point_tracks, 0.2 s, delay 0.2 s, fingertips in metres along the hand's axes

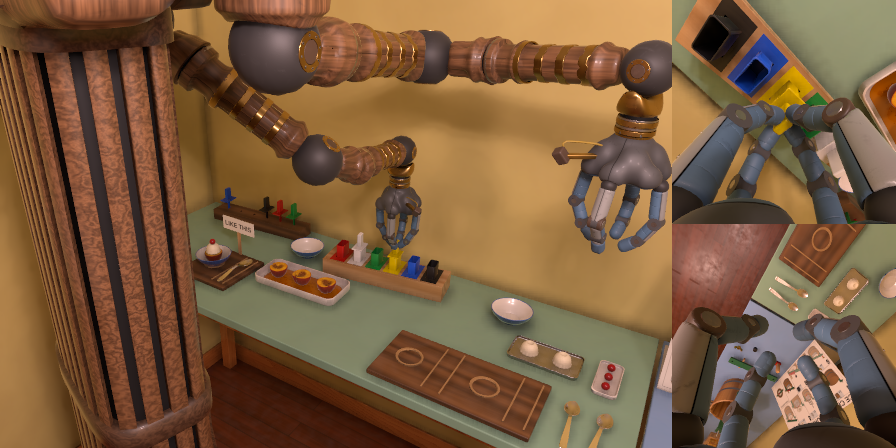R 469 21 962, -1 90 43, 72 -29 63, 55, tips 0 -37 179, 27 0 179, 0 37 179, -27 0 179. L 179 53 1657, -1 90 43, -41 39 -82, 16, tips 0 16 178, 12 0 178, 0 -20 178, -12 0 178. Base. Camera 898, 1 -90 -43
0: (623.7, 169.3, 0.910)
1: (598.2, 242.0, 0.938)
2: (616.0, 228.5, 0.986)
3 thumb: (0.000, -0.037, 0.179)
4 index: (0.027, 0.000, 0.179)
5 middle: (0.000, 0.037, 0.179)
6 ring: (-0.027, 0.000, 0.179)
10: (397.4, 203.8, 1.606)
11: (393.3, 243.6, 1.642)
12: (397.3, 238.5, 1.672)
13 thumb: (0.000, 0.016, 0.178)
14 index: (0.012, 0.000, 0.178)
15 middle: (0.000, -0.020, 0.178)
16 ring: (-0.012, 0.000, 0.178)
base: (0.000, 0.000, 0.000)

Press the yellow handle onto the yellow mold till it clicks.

0: (623.2, 168.9, 0.908)
1: (597.6, 241.8, 0.936)
2: (615.5, 228.3, 0.983)
6 ring: (-0.028, 0.000, 0.179)
10: (396.9, 203.9, 1.605)
11: (392.7, 243.7, 1.641)
12: (396.8, 238.5, 1.672)
13 thumb: (0.000, 0.027, 0.178)
14 index: (0.021, 0.000, 0.179)
15 middle: (0.000, -0.028, 0.178)
16 ring: (-0.021, -0.001, 0.179)
